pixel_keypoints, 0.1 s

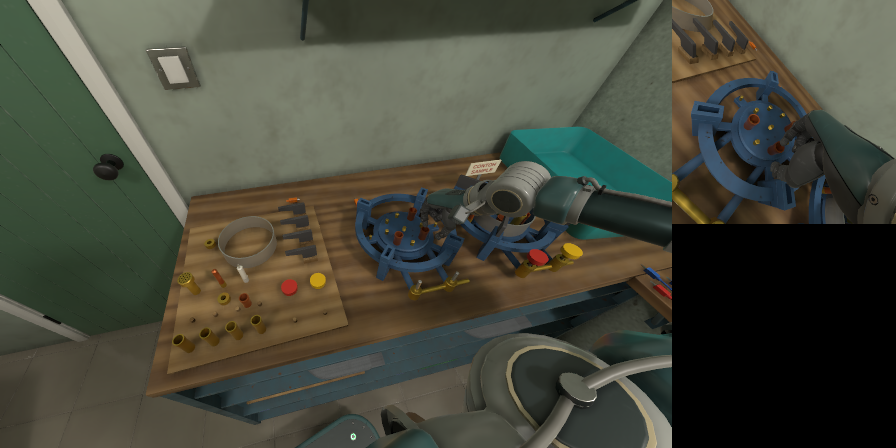R 236 11 616, 1 67 74, -48 -65 59, 16, tips 15 25 124, 15 69 125, 7 43 74, -10 40 66, -22 39 59. Base. Head -28 48. Camera 584, 0 -67 -75

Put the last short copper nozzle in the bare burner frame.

R596448470588516471576497478t500497500i500503500m500500499r500500500l501500499 B500500500
